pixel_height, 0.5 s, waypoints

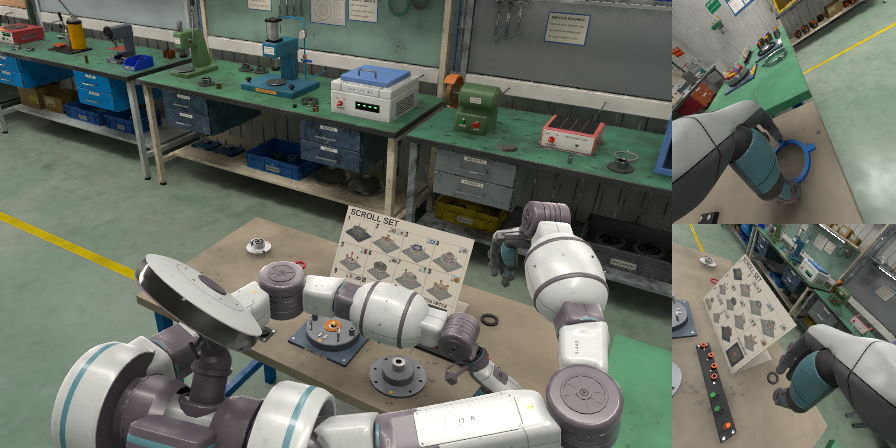R 427 829 1186, 0 100 -1, -10 1 99, 24, tips 22 36 154, 34 81 155, 9 80 155. L 381 1076 921, 0 100 0, -95 0 33, 53, tips 22 -8 153, 21 -110 154, 8 -54 80. Base. Camera 1104, 0 50 87, 100 0 0

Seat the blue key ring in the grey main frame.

R502274274500500500497t500502500i500498500m500499500 L492416041500500500485t501491500i501509501m500499499 B500500500
